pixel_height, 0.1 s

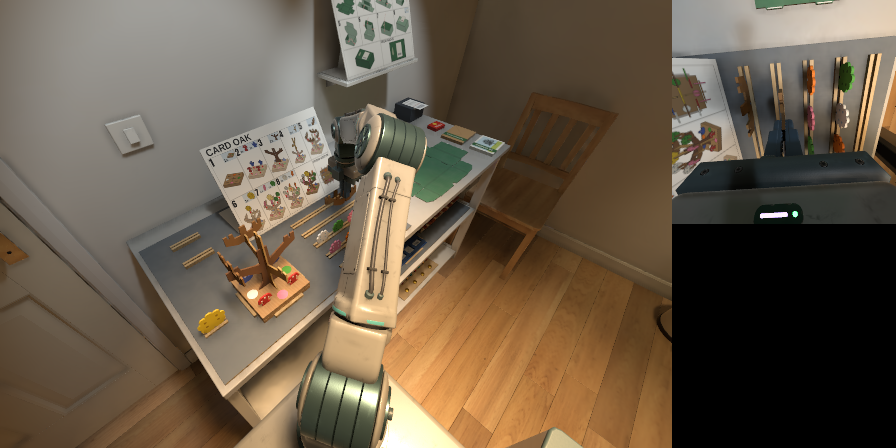R 30 592 749, 1 100 0, 70 0 -71, 4. Base. Camera 684, 0 70 71, 100 0 0

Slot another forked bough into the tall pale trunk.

R339194120500500500496
